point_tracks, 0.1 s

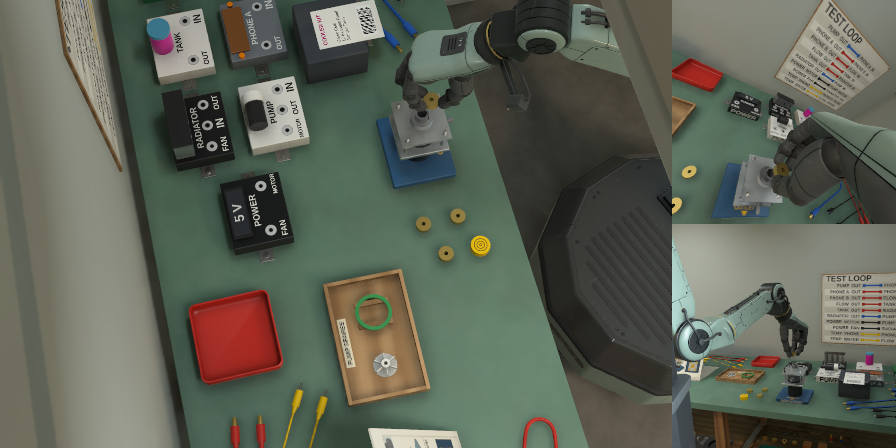R 149 -192 1566, -1 35 94, -98 -18 6, 15, tips 19 39 148, 31 72 150, 8 74 149, -13 52 67. Base. Camera 1591, 1 -35 -94
0: (439.5, 58.9, 1.454)
1: (442.8, 100.0, 1.565)
2: (420.1, 96.1, 1.567)
3: (0.019, 0.039, 0.148)
4: (0.031, 0.072, 0.150)
5: (0.008, 0.074, 0.149)
6: (-0.013, 0.052, 0.067)
base: (0.000, 0.000, 0.000)

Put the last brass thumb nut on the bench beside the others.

0: (426.9, 87.5, 1.436)
1: (426.2, 126.2, 1.547)
2: (413.1, 123.9, 1.549)
3: (0.020, 0.049, 0.145)
4: (0.030, 0.067, 0.148)
5: (0.007, 0.071, 0.148)
